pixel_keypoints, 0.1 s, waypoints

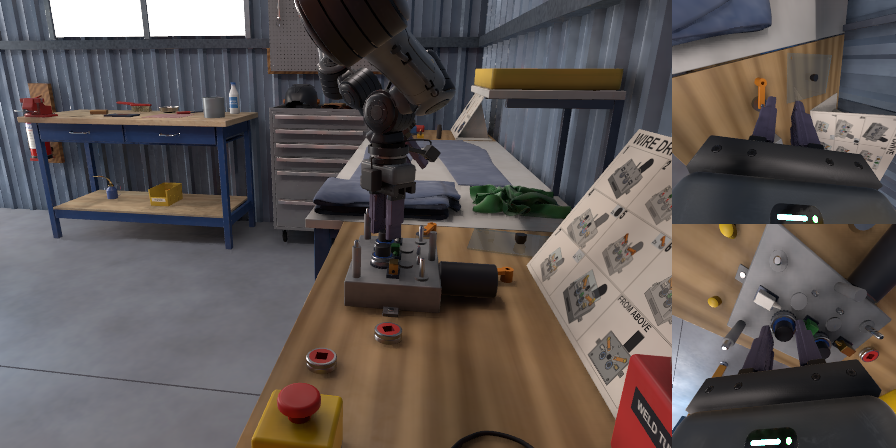R 90 9 850, 0 95 31, 55 26 -79, 33. L 179 -130 1044, 61 78 15, 67 -41 -62, 24. Base. Camera 359, 0 -95 -31

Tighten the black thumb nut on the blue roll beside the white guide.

R549407501538499501557511502 L547347500586405500571419500 B500500500
